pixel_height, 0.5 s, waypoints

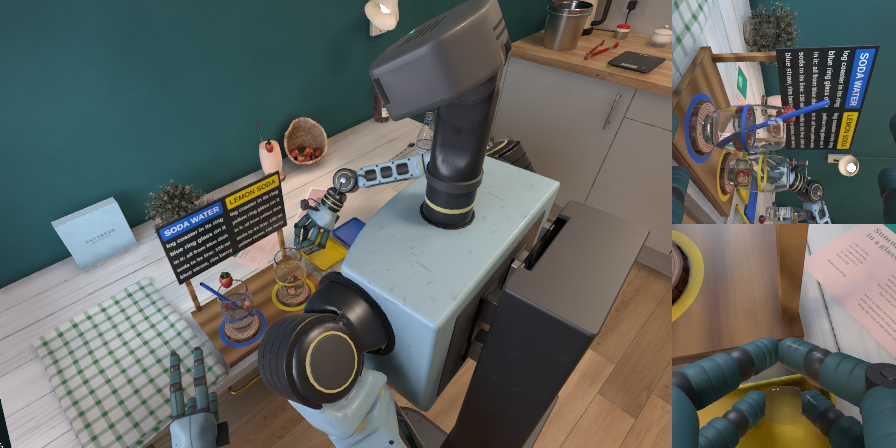R -124 781 817, -59 72 -36, -52 0 86, 0, tips 18 -9 128, 19 4 126, -19 16 131, -19 -17 131. L -271 657 353, -29 7 96, 3 -100 8, 112, tips 19 66 131, 19 -66 131, -19 -66 131, -19 66 131. Base. Camera 823, -3 65 76, 100 4 0

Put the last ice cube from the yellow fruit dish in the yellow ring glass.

R301244042500500500505t500498500i500503501m500491496r500509496 L194380166 B500500500
